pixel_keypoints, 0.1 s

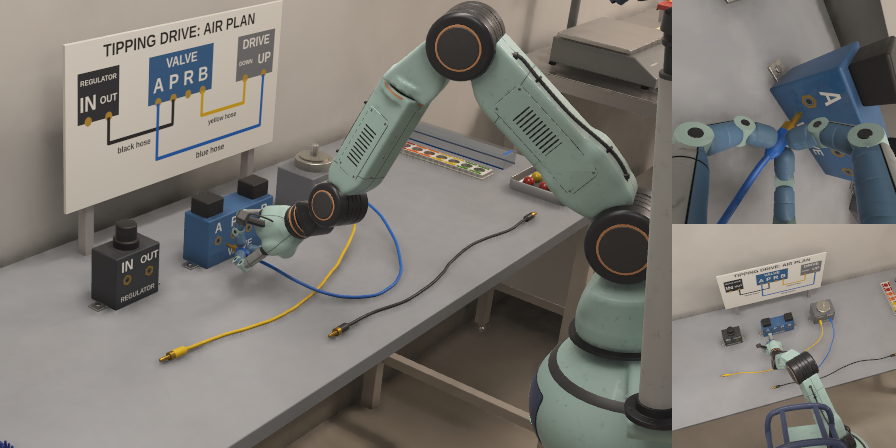R -168 46 1981, -69 31 66, 31 -69 65, 11, tips 0 -15 132, 10 5 132, -12 7 132. Base. Camera 1769, 9 -91 -41

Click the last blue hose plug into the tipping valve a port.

R446504501400541504405529500t500510493i500500500m509489490 B500500500
